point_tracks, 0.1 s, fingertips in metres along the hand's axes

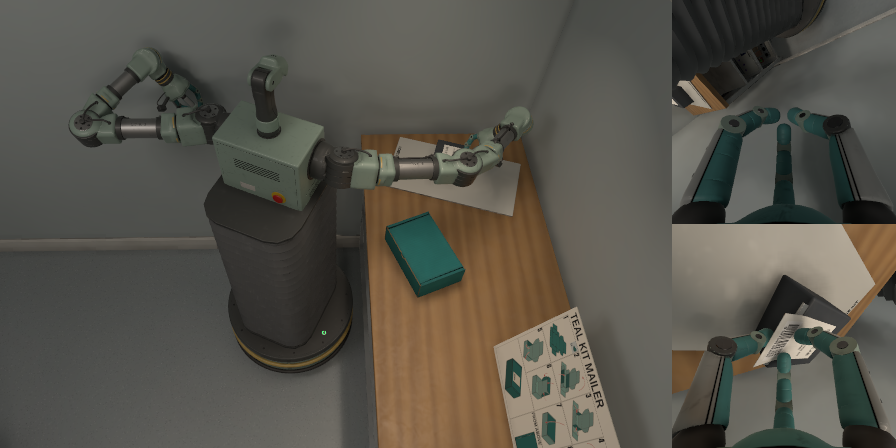R 468 -242 1884, -48 36 80, -82 -51 -26, 28, tips 0 -21 147, 19 11 147, -19 11 147. L -480 -400 1849, 47 47 74, -88 32 35, 11, tips 0 13 147, 12 -7 146, -12 -7 146. Base. Camera 2356, 0 -57 -82
0: (491.8, 138.2, 1.788)
1: (472.4, 158.3, 1.891)
2: (462.3, 150.9, 1.878)
3 thumb: (0.000, -0.021, 0.147)
4 index: (0.019, 0.011, 0.147)
5 middle: (-0.019, 0.011, 0.147)
10: (172.5, 84.7, 1.760)
11: (193.1, 109.6, 1.855)
12: (200.1, 106.0, 1.844)
13 thumb: (0.000, 0.013, 0.147)
14 index: (0.012, -0.007, 0.146)
15 middle: (-0.012, -0.007, 0.146)
base: (0.000, 0.000, 0.000)

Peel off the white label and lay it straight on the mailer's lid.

0: (492.4, 137.9, 1.786)
1: (472.0, 157.4, 1.887)
2: (463.8, 151.3, 1.876)
3 thumb: (0.000, -0.016, 0.147)
4 index: (0.016, 0.009, 0.147)
5 middle: (-0.016, 0.009, 0.147)
10: (172.4, 84.8, 1.760)
11: (193.0, 109.6, 1.855)
12: (200.1, 106.0, 1.844)
13 thumb: (0.000, 0.014, 0.147)
